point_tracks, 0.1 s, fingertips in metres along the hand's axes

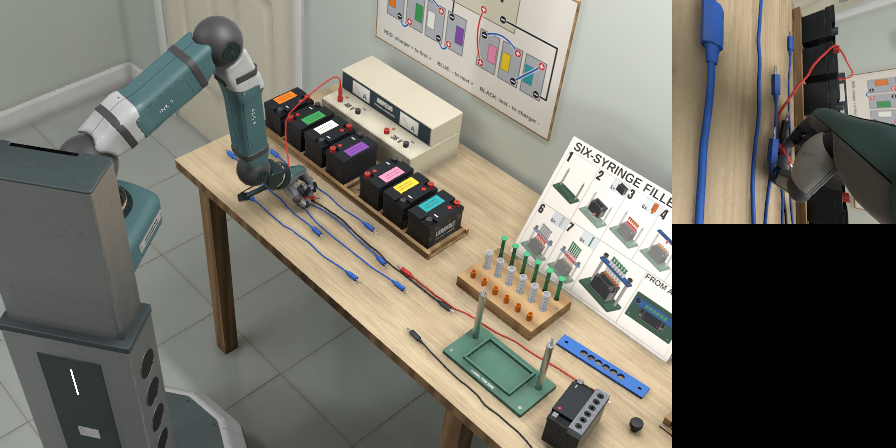R -56 -55 2170, 56 68 48, 23 -68 69, 0, tips 18 36 104, 18 58 107, 7 44 63. Base. Camera 2226, 2 -73 -68
0: (283.6, 165.6, 2.113)
1: (311.2, 203.2, 2.163)
2: (313.3, 197.8, 2.177)
3 thumb: (0.018, 0.036, 0.104)
4 index: (0.018, 0.058, 0.107)
5 middle: (0.007, 0.044, 0.063)
base: (0.000, 0.000, 0.000)

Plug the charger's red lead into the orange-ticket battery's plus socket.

0: (277.3, 172.3, 2.120)
1: (312.3, 204.2, 2.165)
2: (313.5, 198.6, 2.179)
3 thumb: (0.018, 0.040, 0.103)
4 index: (0.020, 0.051, 0.105)
base: (0.000, 0.000, -0.001)
